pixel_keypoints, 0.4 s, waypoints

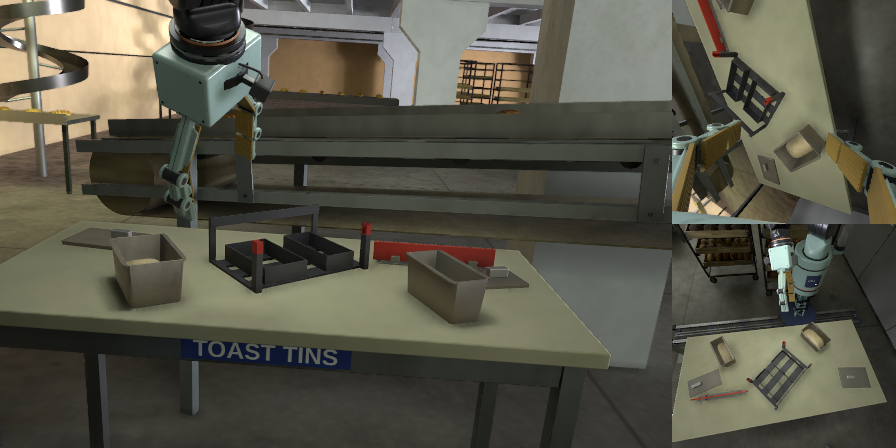R -185 -71 863, -12 62 77, -47 65 -60, 143. Base. Camera 423, 6 -96 -27

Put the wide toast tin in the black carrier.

R344382582380432565292480581
